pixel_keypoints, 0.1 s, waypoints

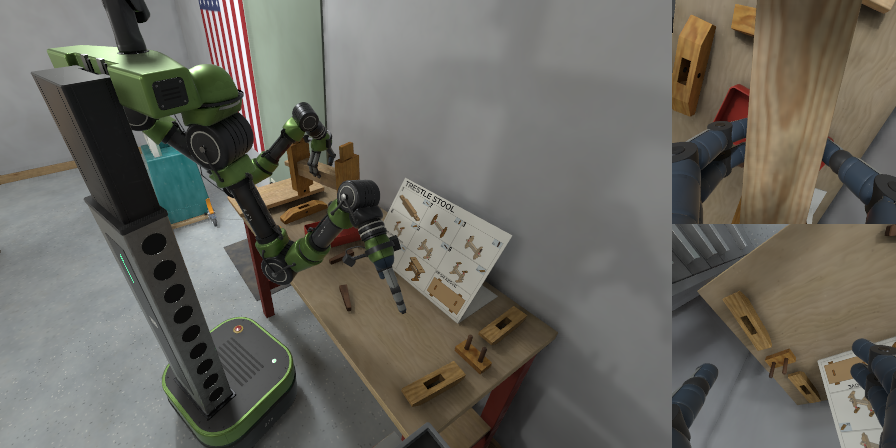R 135 152 808, 34 82 46, -13 -44 89, 115, tips 0 -67 146, 12 66 147, -12 66 147. L -50 -207 1321, 3 83 55, 67 -43 61, 50, tips 0 34 145, 12 -33 147, -12 -34 147. Base. Camera 833, -2 -82 -57

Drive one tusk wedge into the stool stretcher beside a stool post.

R541533499564623496547568504t500499500i500500500m500500500 L485372499490414496481421502t500470490i500521495m500523494 B491476488
